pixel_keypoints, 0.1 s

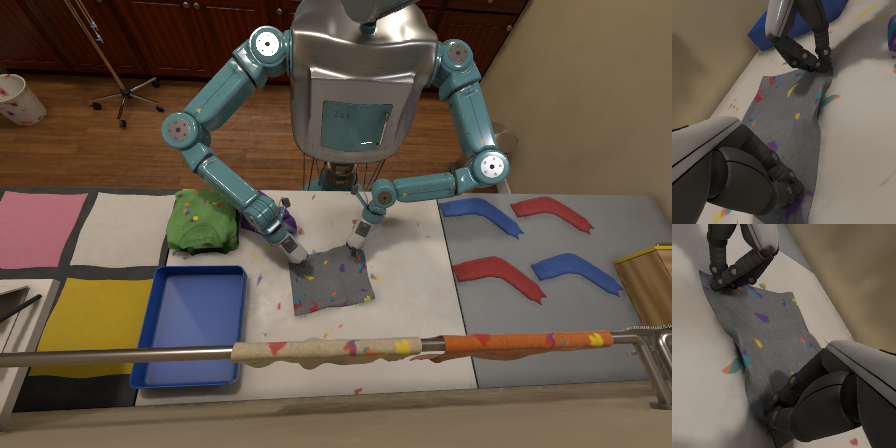R -122 113 929, -8 45 89, 74 63 -24, 0, tips 16 44 124, 22 49 125, 7 50 125. L 54 75 968, -9 45 89, 47 -77 43, 0, tips 12 -48 123, 21 -47 125, 2 -47 124. Base. Camera 905, 9 -45 -89

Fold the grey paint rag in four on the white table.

R458532503458550503462556503t504534481i496476488m497489493 L521509499t507471483i497522488m502510494 B500500500
